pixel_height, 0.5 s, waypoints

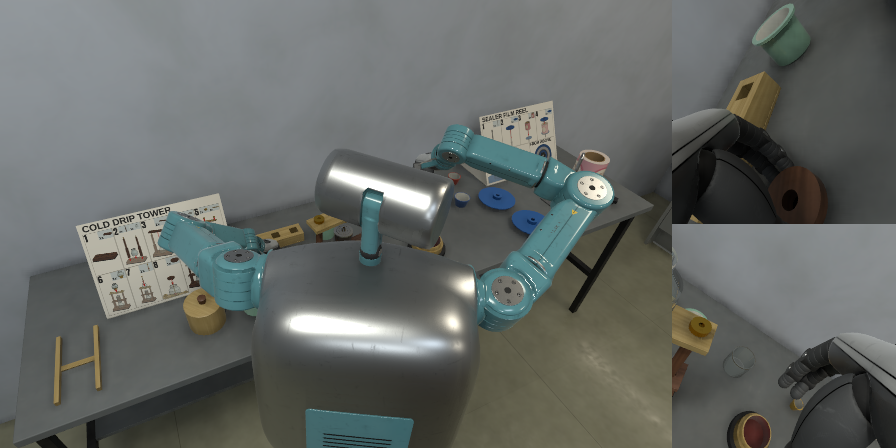R 247 682 937, 1 100 -1, -17 1 99, 75, tips 15 2 124, 21 91 126, 4 91 125. L -207 1086 1034, 0 100 0, -35 0 -94, 54, tips 15 -10 125, 21 -78 125, 4 -78 125. Base. Camera 1104, 1 65 76, 100 -2 0

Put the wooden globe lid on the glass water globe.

R422188423500500500499t500500500i500500500m500500500 L270258047500500500484t500487499i500509499m500506499 B500500500
